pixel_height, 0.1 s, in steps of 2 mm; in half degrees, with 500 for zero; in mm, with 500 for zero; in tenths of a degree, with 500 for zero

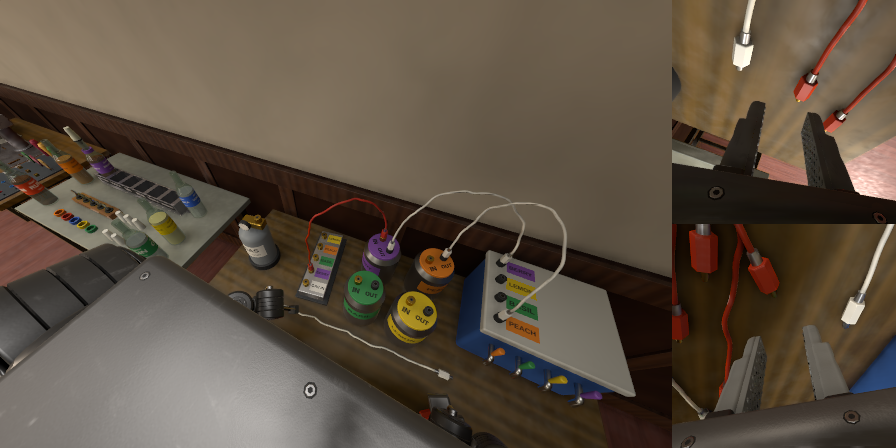R 280 784 -14, 32 94 13, -2 -13 99, 31. L -257 778 265, -40 88 25, -28 14 -95, 31. Base. Camera 1611, 0 77 64, 100 0 0

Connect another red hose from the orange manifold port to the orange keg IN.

R432415398491492486500 L251312398495505517500
